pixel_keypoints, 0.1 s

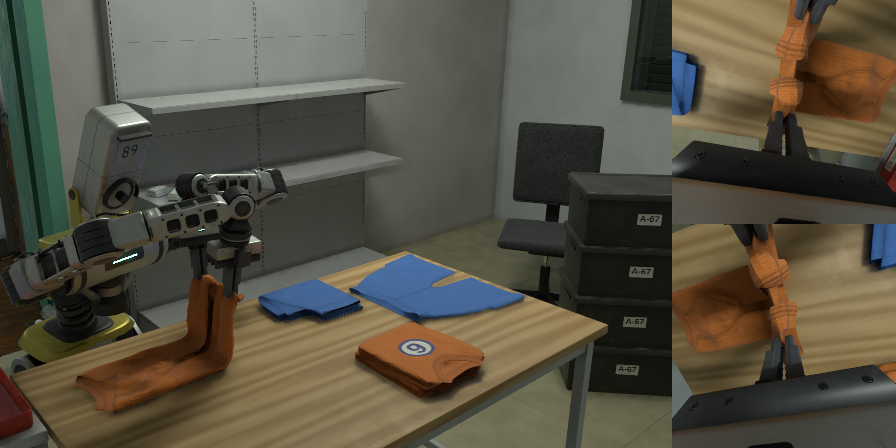R -234 148 1537, -13 92 36, 76 -14 63, 6. L -319 117 1627, 6 99 13, -76 14 -64, 6. Base. Camera 778, 0 -95 -30

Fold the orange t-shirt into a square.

R389515484378591484388588484 L350489485350565487358563484 B500500500
